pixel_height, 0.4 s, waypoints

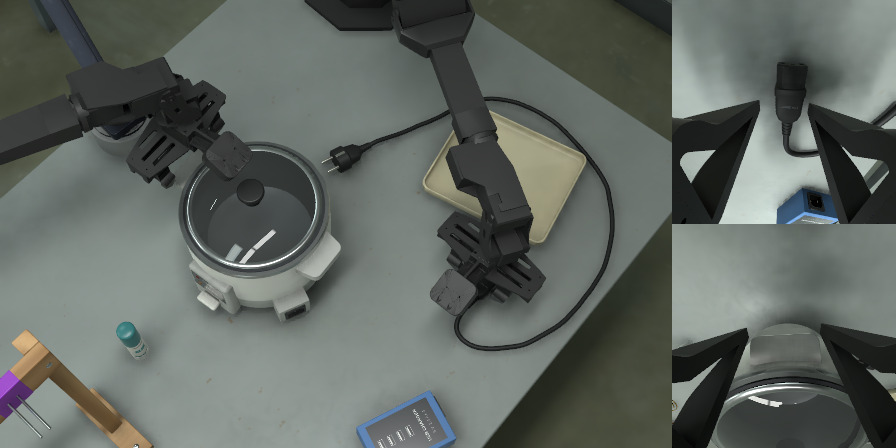R -229 1096 607, -3 100 2, 60 0 80, 66. L 176 1208 470, -5 100 -5, 76 1 -65, 44. Camera 1232, -2 91 42, 100 2 0

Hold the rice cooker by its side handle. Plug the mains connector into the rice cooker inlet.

R191168132500500500492 L478286013499500500489
